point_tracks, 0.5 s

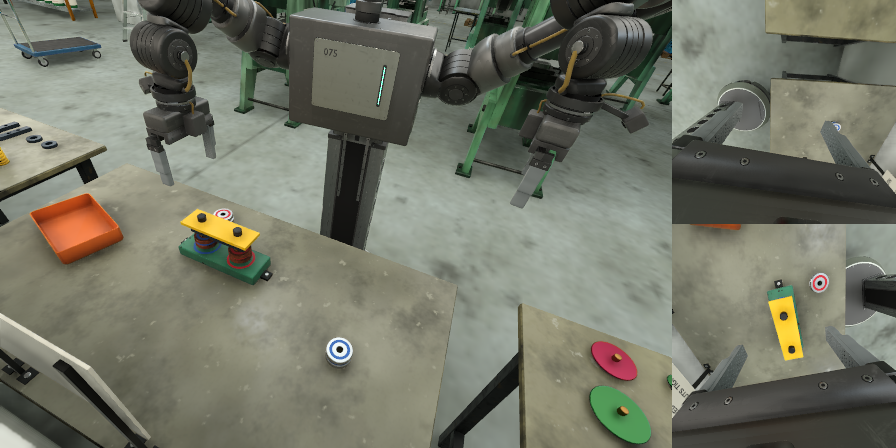R -292 -119 646, -10 75 65, 39 -57 72, 110. L 324 -69 551, -10 75 65, -54 51 -67, 110. Base. Camera 612, 10 -75 -65
0: (176.0, 104.3, 0.568)
1: (164.2, 179.1, 0.599)
2: (211.0, 150.5, 0.693)
10: (563.7, 114.0, 0.473)
11: (518.4, 199.9, 0.507)
12: (529.6, 167.4, 0.594)
base: (0.000, 0.000, 0.000)

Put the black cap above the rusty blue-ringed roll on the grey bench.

0: (186.1, 153.0, 0.629)
1: (187.1, 209.4, 0.685)
2: (206.6, 194.7, 0.729)
10: (563.5, 114.3, 0.473)
11: (518.2, 200.2, 0.507)
12: (529.4, 167.5, 0.594)
